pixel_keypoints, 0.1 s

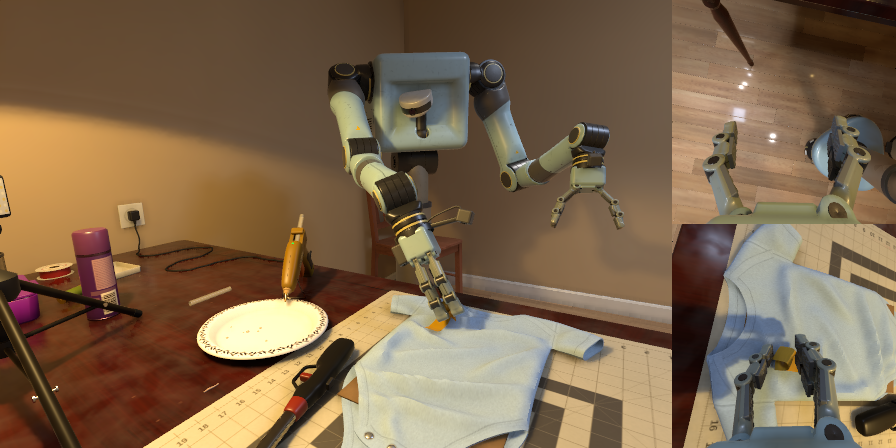R 193 145 605, 36 88 -30, -45 -12 -89, 30. L 587 8 851, -17 97 -20, -87 -5 49, 104. Camera 1044, -5 -98 -19

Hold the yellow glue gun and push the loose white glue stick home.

R582525501615618504610622497 L748432500
